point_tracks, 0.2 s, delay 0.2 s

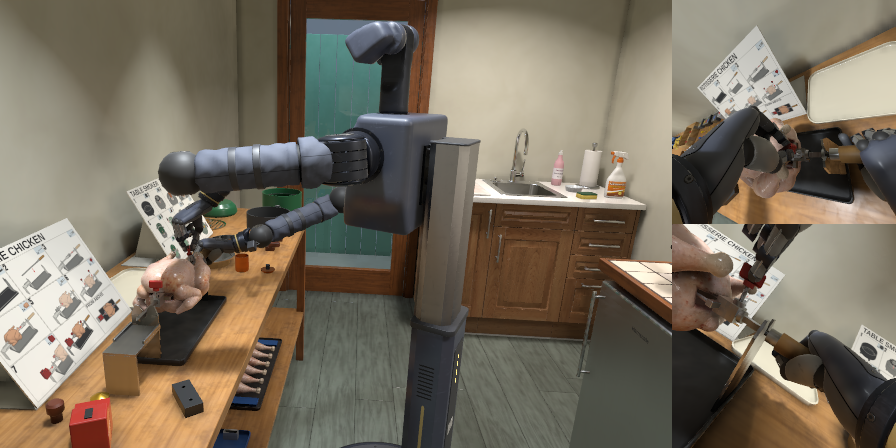R -426 138 1434, -59 81 1, -78 -57 -26, 0, tips 43 77 90, 19 38 69, 5 36 68, -10 34 62, -21 32 59. L -405 63 1307, -1 98 21, 92 -7 38, 0, tips 15 -38 124, 16 -55 125, 6 -46 63, -10 -43 56, -22 -42 51. Base. Camera 613, 4 -96 -27
0: (217.0, 236.8, 1.433)
1: (196.5, 270.7, 1.437)
2: (190.8, 267.1, 1.431)
3: (0.043, 0.077, 0.090)
4: (0.019, 0.038, 0.069)
5: (0.005, 0.036, 0.068)
6: (-0.010, 0.034, 0.062)
7: (-0.021, 0.032, 0.059)
10: (185.3, 202.9, 1.281)
11: (191.4, 245.7, 1.310)
12: (183.8, 246.3, 1.303)
13: (0.015, -0.038, 0.124)
14: (0.016, -0.055, 0.125)
15: (0.006, -0.046, 0.063)
16: (-0.010, -0.043, 0.056)
17: (-0.022, -0.042, 0.051)
base: (0.000, 0.000, 0.000)

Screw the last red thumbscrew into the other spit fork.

0: (217.9, 236.0, 1.438)
1: (196.6, 270.0, 1.434)
2: (191.0, 266.3, 1.430)
3: (0.040, 0.085, 0.080)
4: (0.020, 0.038, 0.061)
5: (0.004, 0.040, 0.065)
6: (-0.010, 0.037, 0.061)
7: (-0.019, 0.035, 0.056)
10: (185.0, 205.3, 1.282)
11: (191.1, 247.9, 1.312)
12: (183.6, 248.7, 1.303)
13: (0.021, -0.067, 0.111)
14: (0.022, -0.026, 0.111)
15: (0.006, -0.045, 0.064)
